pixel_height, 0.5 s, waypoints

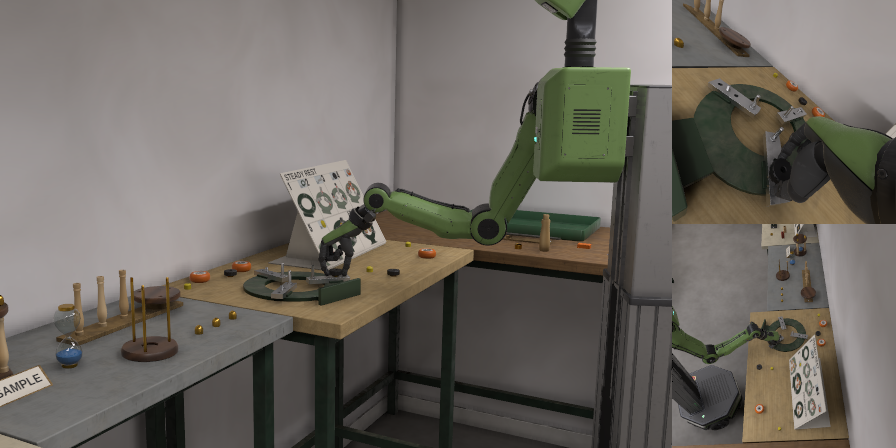R 2 499 2010, 0 100 0, -97 0 25, 15, tips 9 27 125, 21 68 126, 6 44 69, -10 42 61. Base. Camera 537, 0 18 98, 100 -1 0

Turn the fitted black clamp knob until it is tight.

R335270038500501500507t506494500i493505499m500500500r500500499 B500500500
